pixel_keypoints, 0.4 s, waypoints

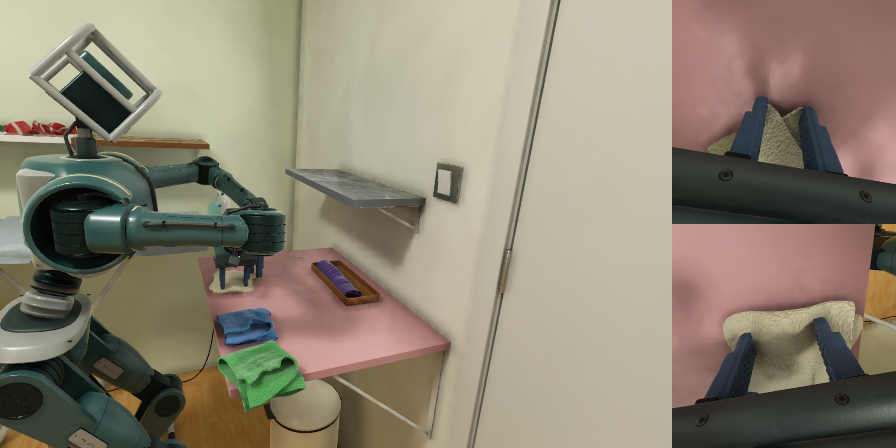R -294 171 1099, -16 87 46, -91 5 -41, 54. L -258 152 1208, -6 97 25, 77 20 -60, 30. Base. Camera 490, 7 -96 -26

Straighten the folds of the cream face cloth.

R400535501410585499387590502 L420517501423573503416568501 B500499500
